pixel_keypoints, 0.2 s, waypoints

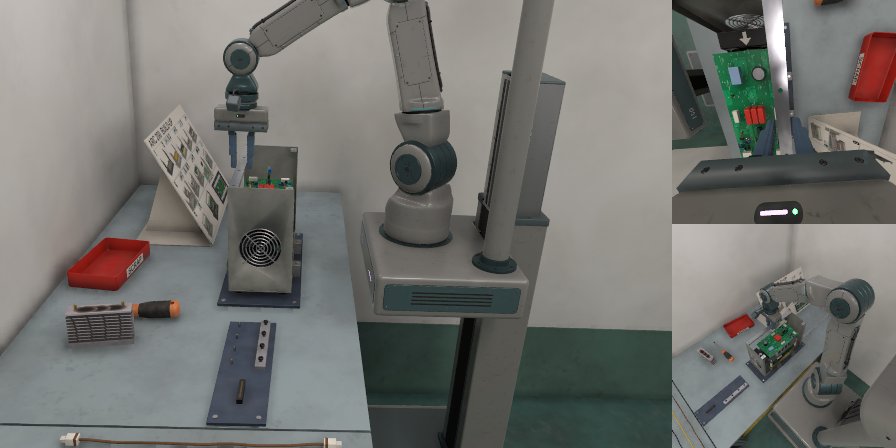R -206 -135 1331, -6 93 37, -100 -4 -6, 23. Base. Camera 639, 6 -92 -38

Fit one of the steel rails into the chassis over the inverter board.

R406326501419408501393406500 B500500500
